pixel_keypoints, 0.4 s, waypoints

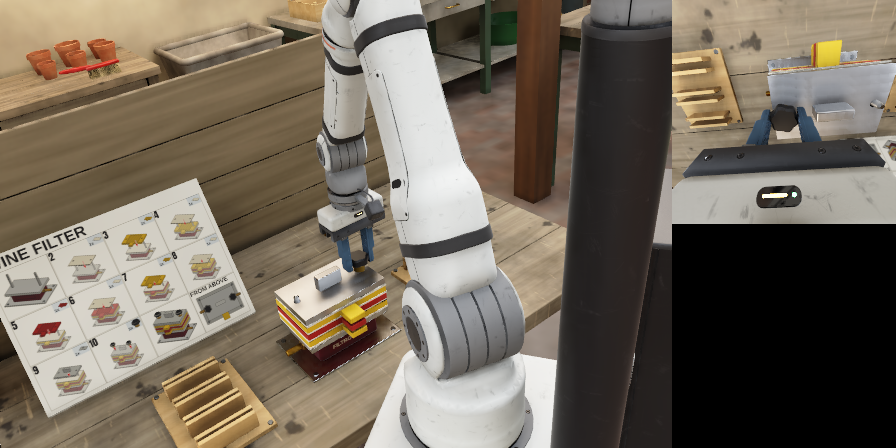R 40 65 1091, 14 85 52, -82 39 -41, 37. Base. Camera 771, -14 -85 -52

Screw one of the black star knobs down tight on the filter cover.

R513466501536539503505562497 B500500500
